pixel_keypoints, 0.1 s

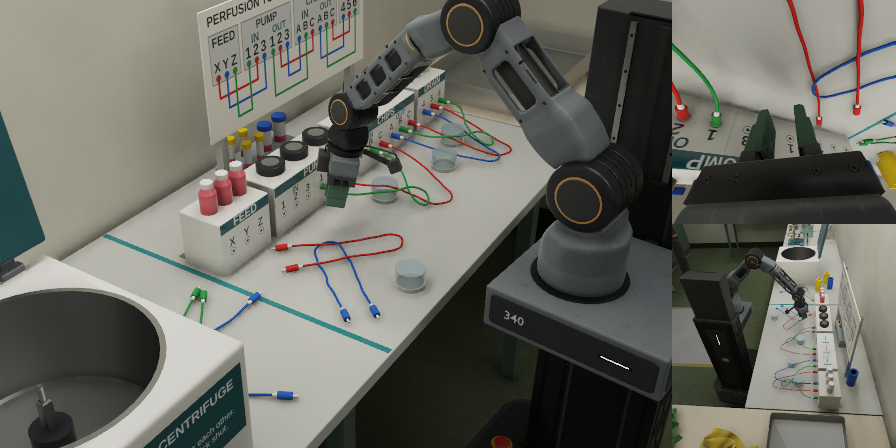R -1 -55 1647, -18 84 52, 4 53 -85, 26. Base. Camera 903, -2 -85 -53

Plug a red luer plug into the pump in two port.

R496399473482472472487491472 B500500500
